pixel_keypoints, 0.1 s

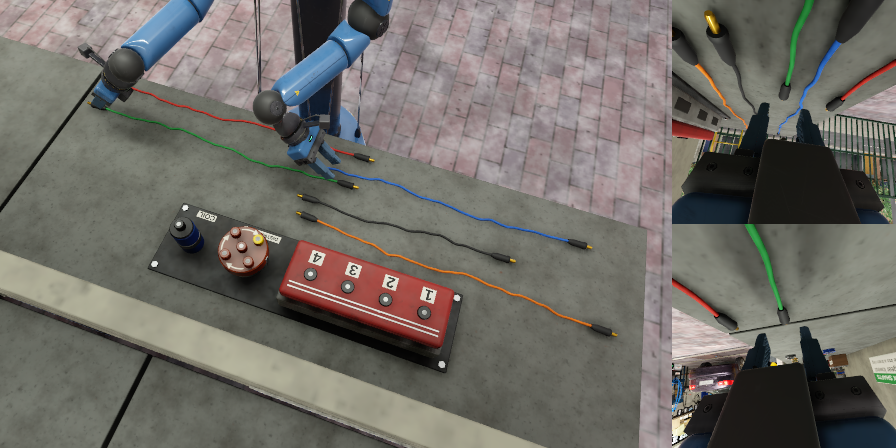R -631 -346 1166, -65 9 75, -33 86 -40, 40. L -13 -144 1094, 61 52 60, 33 -85 40, 37. Base. Camera 1007, 3 -41 -91

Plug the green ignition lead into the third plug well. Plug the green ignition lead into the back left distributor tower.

R278288509 L467375507501408505494431508 B500500500
